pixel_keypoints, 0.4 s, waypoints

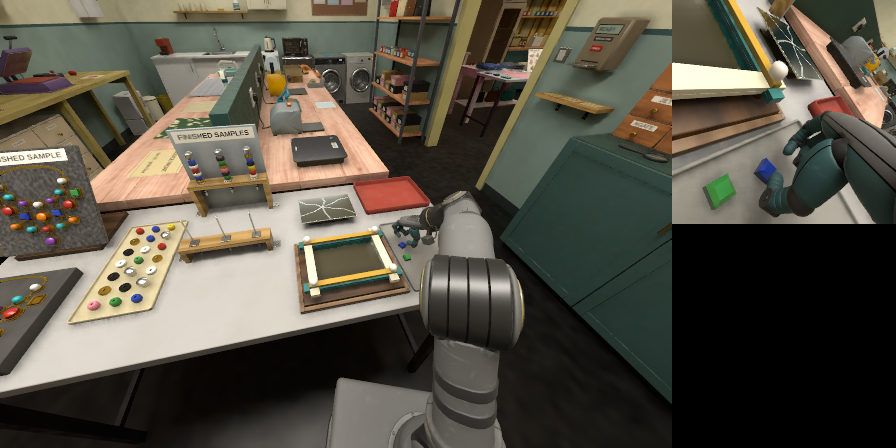R 206 51 686, 0 74 68, -59 -55 60, 14, tips 14 20 90, 14 58 91, 6 37 62. Base. Head 8 42. Camera 527, 0 -74 -68

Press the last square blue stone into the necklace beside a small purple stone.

R575480504570530503562521503t500499500i499502500m500500500 B500500500
